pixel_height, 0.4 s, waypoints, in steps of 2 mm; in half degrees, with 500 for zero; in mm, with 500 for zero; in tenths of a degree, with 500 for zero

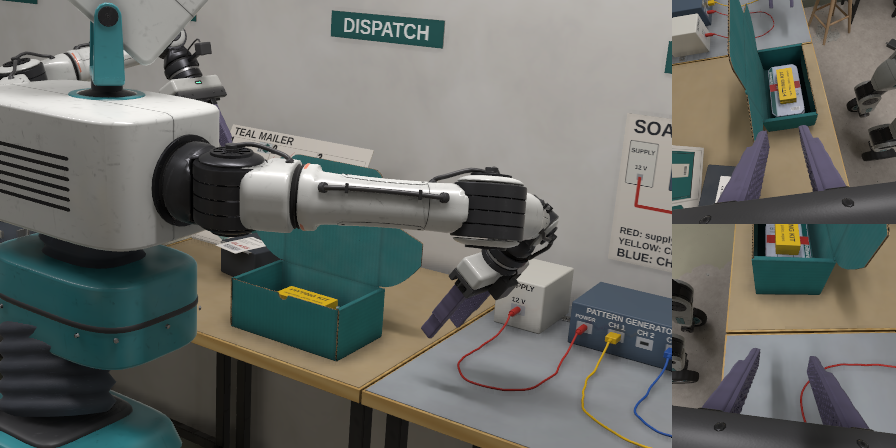R 207 584 1450, -40 82 41, 71 0 70, 62. L -201 396 1788, 47 82 -33, -58 0 -81, 40. Base. Camera 1495, 1 28 96, 100 -5 0

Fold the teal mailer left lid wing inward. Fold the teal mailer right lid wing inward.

R438266490500487500478 L243190510 B500500500
